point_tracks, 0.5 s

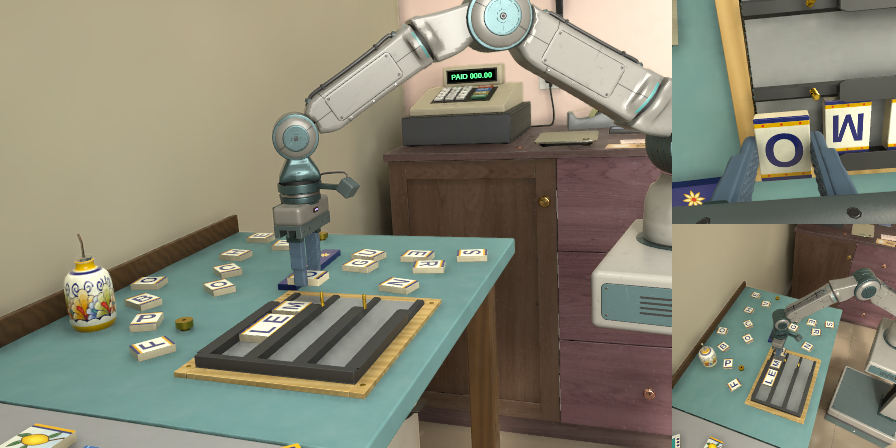R -46 80 1201, 8 97 23, -39 24 -89, 41. Base. Camera 398, -8 -97 -22
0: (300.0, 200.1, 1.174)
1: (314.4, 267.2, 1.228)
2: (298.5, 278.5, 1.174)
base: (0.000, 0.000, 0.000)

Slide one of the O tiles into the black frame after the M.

0: (300.7, 220.4, 1.181)
1: (314.2, 287.5, 1.230)
2: (301.0, 297.5, 1.184)
